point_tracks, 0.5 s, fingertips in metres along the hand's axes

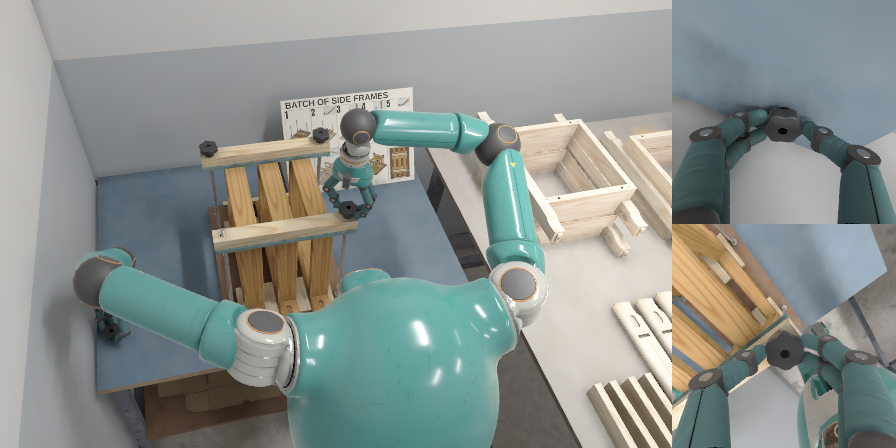R 28 -40 1326, -7 65 76, 93 31 -18, 35, tips 0 -27 145, 12 25 146, -12 26 146. L -567 269 1476, -28 77 57, 70 57 -43, 36, tips 0 27 145, 12 -26 146, -12 -26 146. Base. Camera 1360, 7 -65 -76
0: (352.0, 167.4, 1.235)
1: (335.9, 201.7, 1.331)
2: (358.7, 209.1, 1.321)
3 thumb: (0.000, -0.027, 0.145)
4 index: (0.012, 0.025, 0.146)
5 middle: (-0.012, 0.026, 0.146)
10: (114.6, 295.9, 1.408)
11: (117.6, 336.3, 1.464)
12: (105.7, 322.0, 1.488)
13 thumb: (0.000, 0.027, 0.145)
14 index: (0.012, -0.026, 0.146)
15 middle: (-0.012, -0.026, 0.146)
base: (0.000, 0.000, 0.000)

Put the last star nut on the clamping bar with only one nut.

0: (352.2, 167.6, 1.235)
1: (339.0, 202.9, 1.329)
2: (355.9, 208.3, 1.322)
3 thumb: (0.000, -0.003, 0.137)
4 index: (0.012, 0.008, 0.141)
5 middle: (-0.012, 0.008, 0.140)
10: (112.7, 291.0, 1.392)
11: (114.1, 330.1, 1.452)
12: (105.3, 319.6, 1.469)
13 thumb: (0.000, 0.012, 0.141)
14 index: (0.012, -0.014, 0.143)
15 middle: (-0.012, -0.012, 0.143)
